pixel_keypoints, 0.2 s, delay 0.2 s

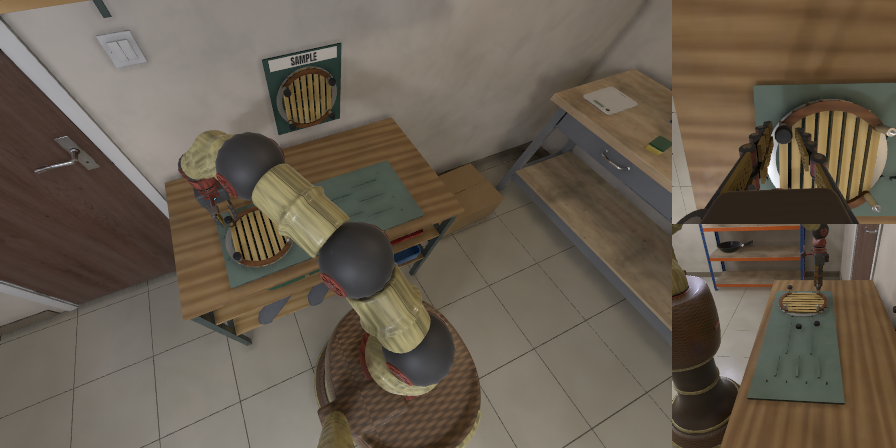R -400 -24 1011, -1 50 87, 91 -35 22, 36. Camera 938, 1 -51 -86

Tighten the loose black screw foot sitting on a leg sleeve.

R379461499388499492395480507
